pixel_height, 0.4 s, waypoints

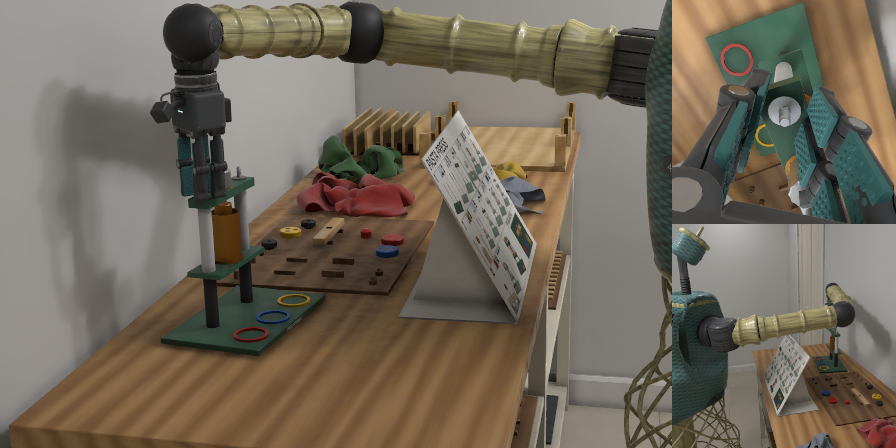R -218 400 1645, 0 100 0, -54 0 84, 31. Base. Camera 643, -1 27 96, 100 4 0

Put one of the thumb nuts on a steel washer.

R202180250 B500500500
